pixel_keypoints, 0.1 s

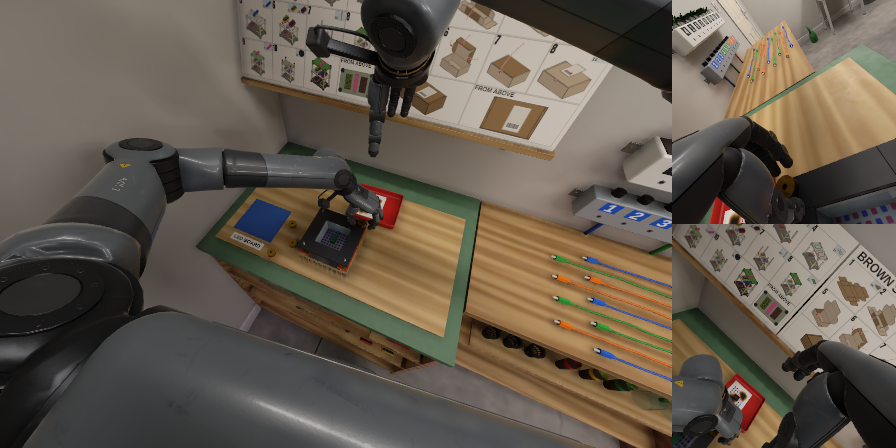R 77 -169 424, 0 56 83, 27 -80 54, 96, tips 17 -13 122, 29 106 123, 6 107 125, -18 107 121. L 79 -4 733, -2 57 82, -99 -15 8, 35, tips 17 -21 124, 26 -72 125, 6 -72 124, -13 -40 65. Base. Head 16 56. Camera 711, 0 -56 -83

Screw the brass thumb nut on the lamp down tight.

R557235501 L529456502518497496532494507t500500500i500500500m500500500r500500501 B500500500 E500500
